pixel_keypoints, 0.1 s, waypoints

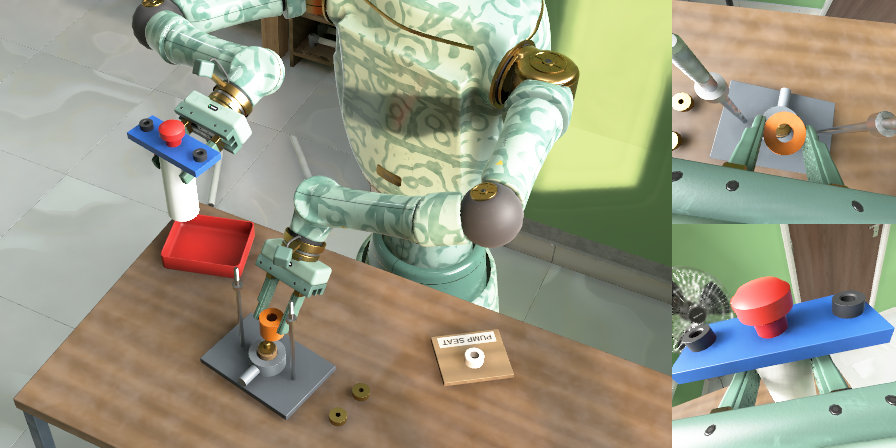R -247 -87 1564, -59 74 -32, -79 -43 44, 48. L -103 154 1666, -37 89 27, -78 -45 43, 40. Base. Camera 1394, 1 -71 -70

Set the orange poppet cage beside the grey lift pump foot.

R388329500353425501324401499 L477523509438609508464633509 B500500500
